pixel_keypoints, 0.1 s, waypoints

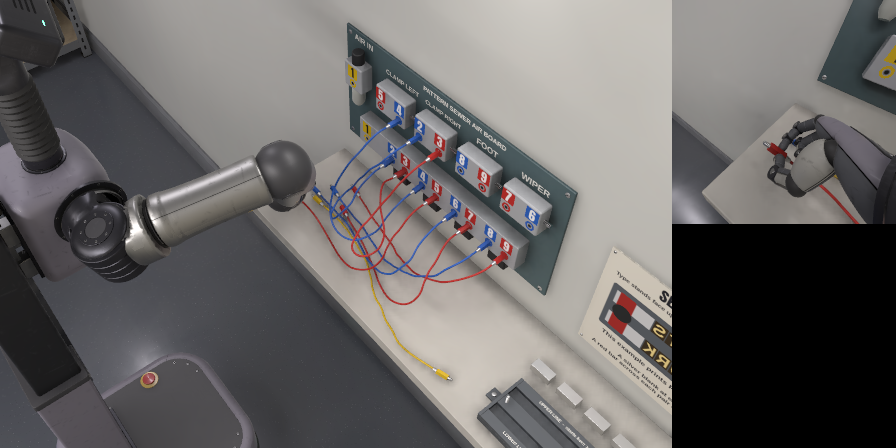R -104 -77 1657, -36 26 90, 71 -55 44, 1, tips 14 29 90, 17 47 91, 5 38 53, -9 36 47. Base. Camera 1269, -4 -63 -77

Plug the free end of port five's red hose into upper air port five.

R460415473442440479451435477t502510495i500491494m500500500r500500500 B500500500
